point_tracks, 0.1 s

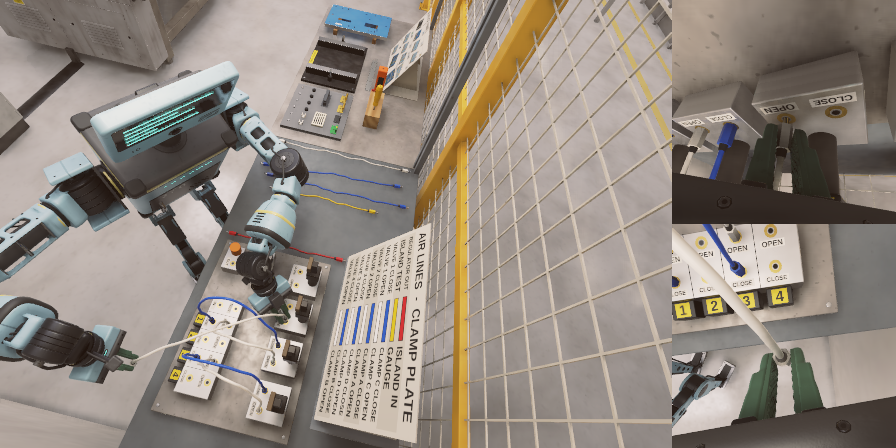R -504 337 790, 16 55 82, -13 84 -53, 14. L -156 277 964, 29 80 52, 73 -54 42, 15. Base. Camera 1062, 11 -51 -85
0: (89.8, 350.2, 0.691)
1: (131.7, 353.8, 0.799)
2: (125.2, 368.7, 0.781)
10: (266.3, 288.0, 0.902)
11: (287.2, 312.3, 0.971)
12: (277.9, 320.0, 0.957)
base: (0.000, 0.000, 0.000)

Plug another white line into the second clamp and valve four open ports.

0: (89.8, 350.5, 0.691)
1: (130.4, 357.0, 0.795)
2: (126.6, 365.8, 0.784)
10: (266.6, 289.0, 0.909)
11: (285.3, 314.7, 0.975)
12: (280.0, 319.1, 0.967)
